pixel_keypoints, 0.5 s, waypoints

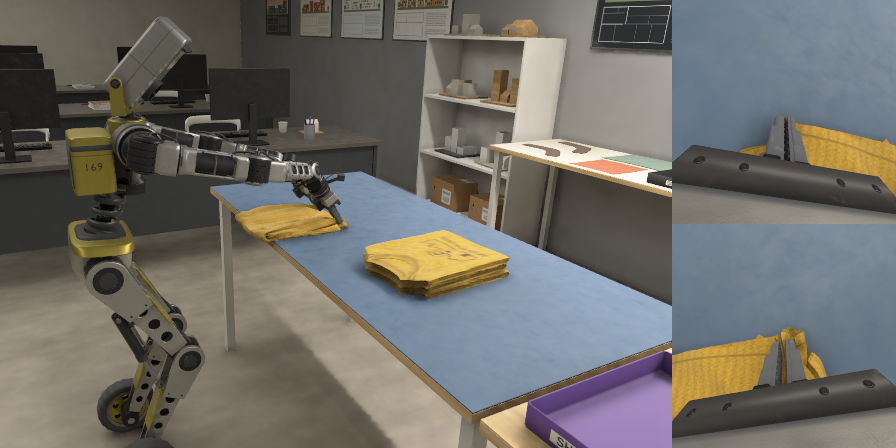R 7 -18 1956, 45 72 52, 48 30 -83, 8. L -71 -71 2138, 47 72 52, 47 29 -83, 3. Base. Camera 646, 3 -95 -32

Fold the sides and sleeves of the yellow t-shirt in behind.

R485453501500490498502493503 L465436500481472503479471498 B500500500
